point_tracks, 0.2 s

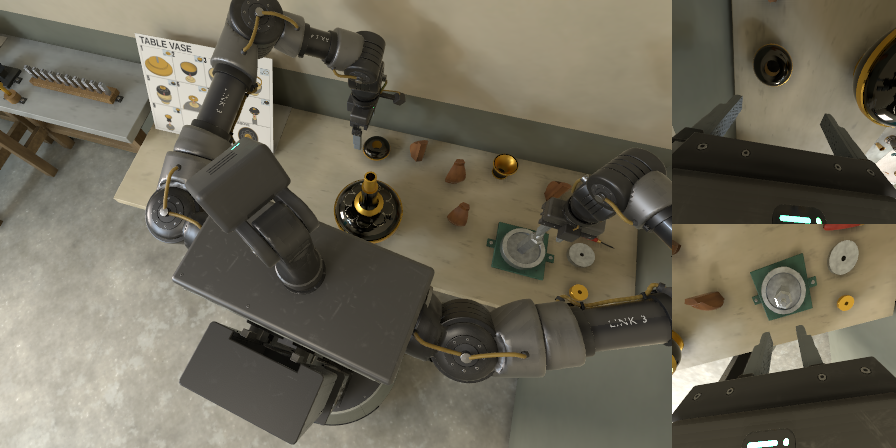R 495 22 910, 5 35 93, 94 31 -17, 34. L 80 -269 1103, 5 36 93, -33 88 -33, 110. Base. Camera 1098, -5 -35 -93
0: (576.9, 213.0, 0.798)
1: (537.9, 229.0, 0.914)
2: (561.9, 236.4, 0.905)
10: (364.4, 98.9, 0.991)
11: (356.2, 146.0, 1.082)
12: (370.6, 108.6, 1.124)
base: (0.000, 0.000, 0.000)

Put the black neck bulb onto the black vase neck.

0: (577.0, 213.1, 0.797)
1: (537.9, 229.1, 0.914)
2: (561.9, 236.4, 0.905)
10: (373.1, 106.9, 1.037)
11: (370.0, 152.1, 1.127)
12: (372.8, 114.0, 1.172)
